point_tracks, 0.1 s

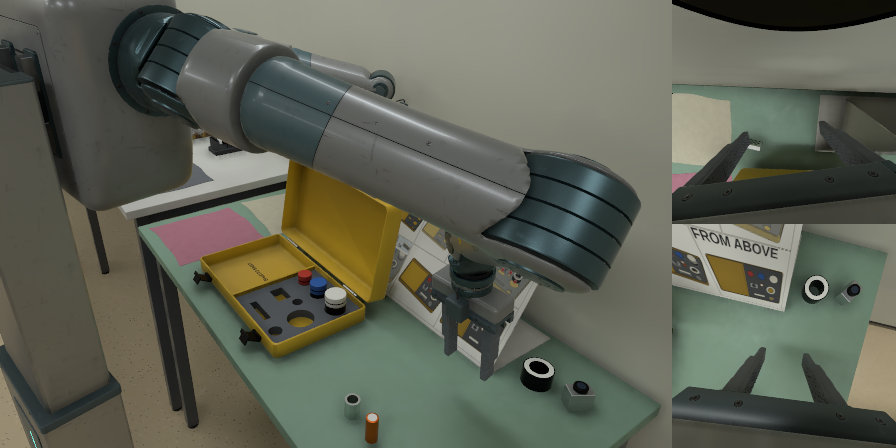R 230 234 921, 10 84 54, 63 37 -69, 67. L 105 -102 1400, -1 88 47, 70 34 -62, 128. Base. Camera 743, 1 -88 -47
0: (469.8, 306.1, 0.856)
1: (447.9, 344.8, 0.951)
2: (487.9, 372.0, 0.891)
10: (377.0, 141.0, 1.344)
11: (396.7, 192.9, 1.354)
12: (354.6, 176.5, 1.446)
base: (0.000, 0.000, 0.000)

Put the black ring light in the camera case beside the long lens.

0: (504.7, 308.8, 0.865)
1: (480.1, 347.0, 0.960)
2: (521.8, 374.0, 0.900)
10: (377.0, 141.0, 1.344)
11: (396.8, 192.9, 1.354)
12: (354.6, 176.5, 1.446)
